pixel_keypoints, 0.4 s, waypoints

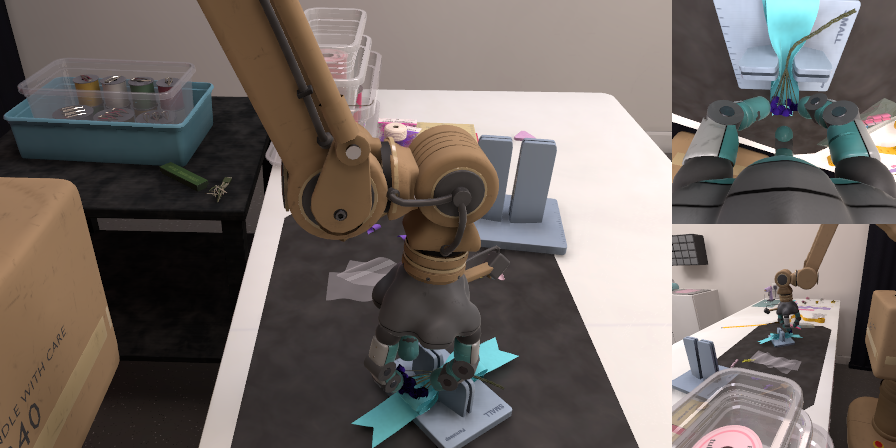R 82 146 658, -8 87 49, 11 49 -86, 35, tips 0 -28 120, 24 14 120, -25 14 120. Camera 558, 0 -84 -54

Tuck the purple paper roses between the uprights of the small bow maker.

R601462426582592445595649437t500500500i500499500m500500500
